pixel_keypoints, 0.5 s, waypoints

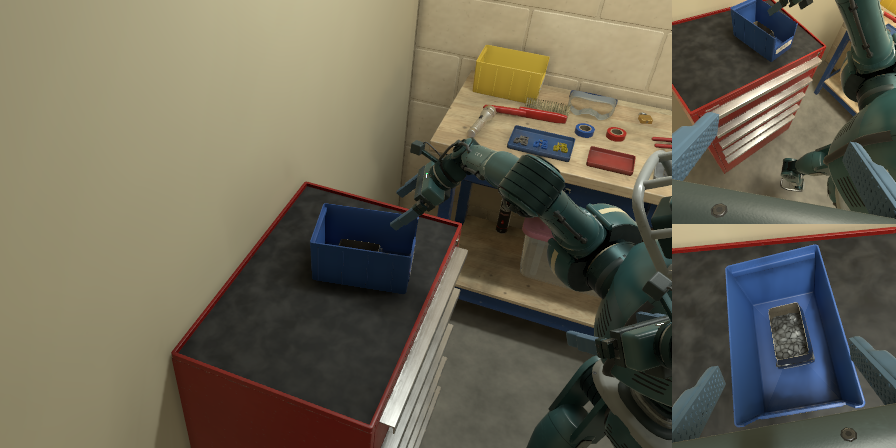R 145 -37 1529, -65 50 57, 19 -63 76, 110. L 395 152 974, -27 -1 96, 95 -19 27, 110. Camera 1153, 2 -77 -64

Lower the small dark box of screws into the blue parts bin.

done
